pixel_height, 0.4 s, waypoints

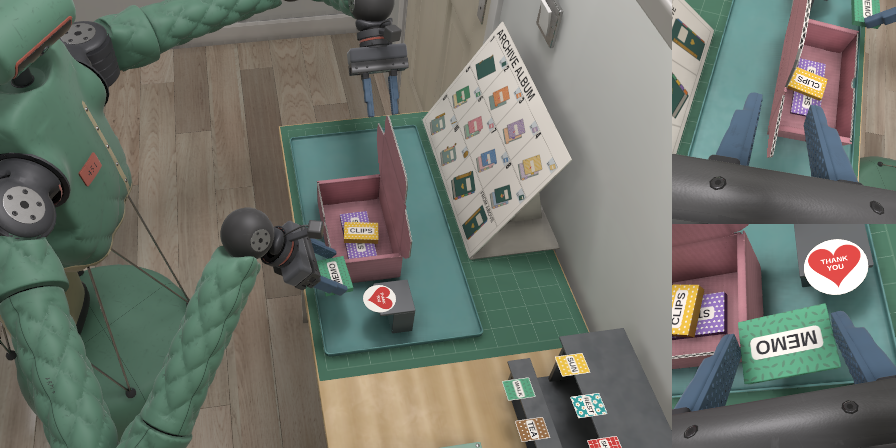R -1 1109 817, 68 71 16, 24 0 -97, 74. L 94 982 1114, 11 71 -70, -99 1 -15, 36. Base. Camera 1217, 0 77 64, 100 0 0

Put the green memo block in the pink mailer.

R343208110500490499496 L382108235 B500500500
